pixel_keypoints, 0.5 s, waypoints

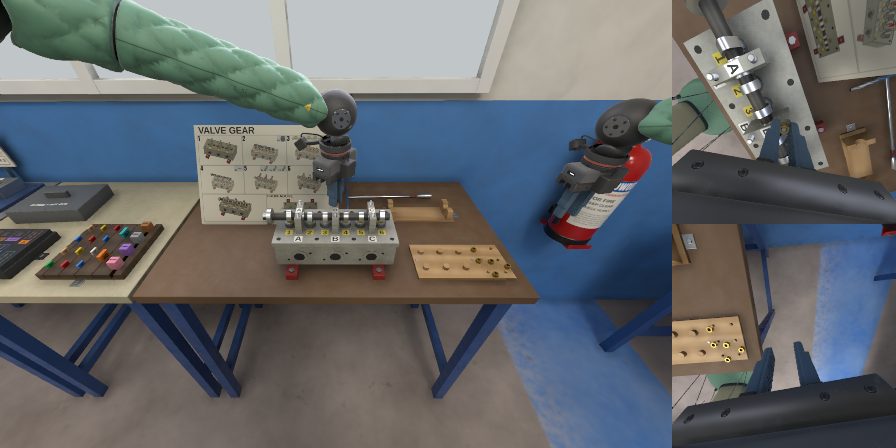R 559 -31 631, 0 77 64, 99 -9 11, 28. L -1 -61 654, 0 77 63, 58 -52 63, 12. Base. Head 0 39. Camera 531, 0 -77 -64

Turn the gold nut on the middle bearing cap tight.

R759412500 L498395501502463484495463517 B500500500
